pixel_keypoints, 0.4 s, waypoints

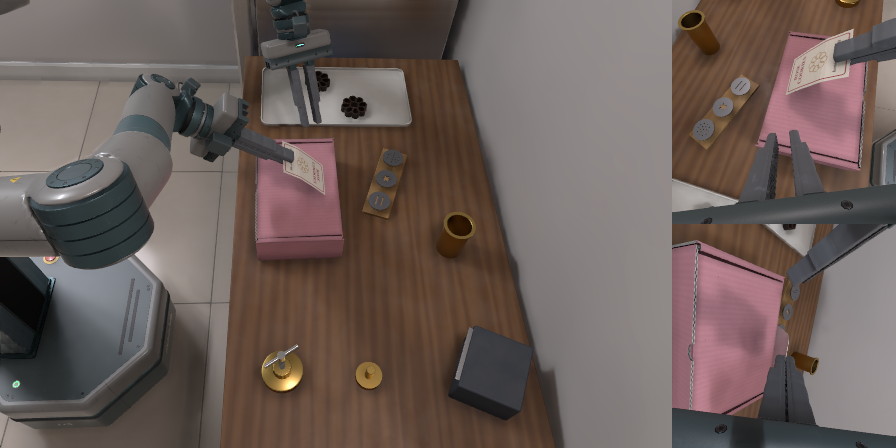R -95 -128 991, 78 28 56, 62 -46 -64, 0. L -53 -220 1086, 17 86 47, -90 33 -28, 16. Base. Camera 949, 6 -53 -85

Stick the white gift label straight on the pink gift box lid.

R394373521446411517451405521 L462255500 B500500500
